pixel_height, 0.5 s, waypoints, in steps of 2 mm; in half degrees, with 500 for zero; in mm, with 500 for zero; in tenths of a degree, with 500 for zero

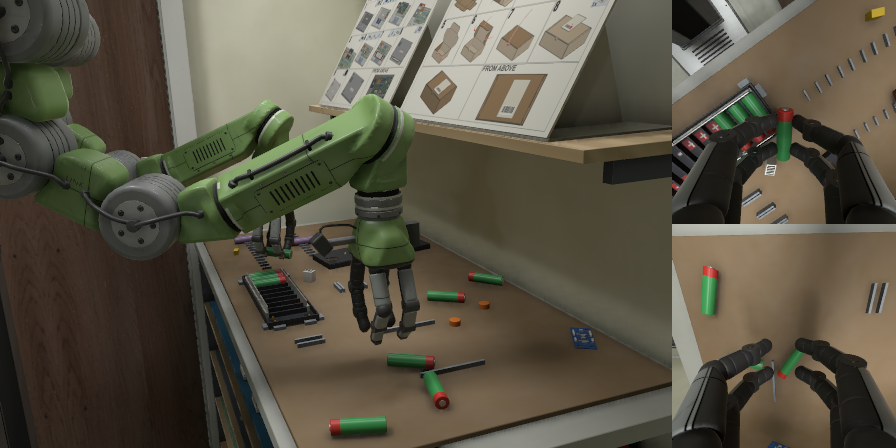R 44 335 750, 0 100 0, -32 0 95, 25, tips 18 -20 146, 18 20 147, -18 20 146, -18 -21 147. L -140 351 1182, -4 99 15, 29 -13 95, 12, tips 18 15 146, 18 -13 146, -18 -14 146, -18 14 146. Base. Camera 1279, -1 25 97, 100 5 0

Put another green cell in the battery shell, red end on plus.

R383324472501500501499t500502500i500501500m500499500r500500500 L269265460512436491488t500488495i500519492m500517493r500481492 B500500500
